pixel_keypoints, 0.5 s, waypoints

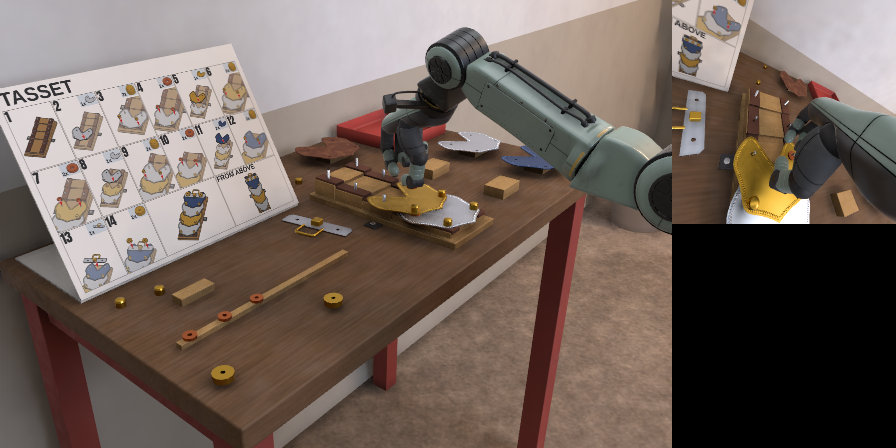R 112 -72 1120, 1 90 44, -33 -41 85, 14, tips 22 32 129, 23 80 130, 8 52 89, -13 49 79. Base. Camera 1277, -1 -90 -43

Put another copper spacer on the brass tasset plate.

R498379361504502364493486371t500500500i500500500m500500500r500500499 B500500500
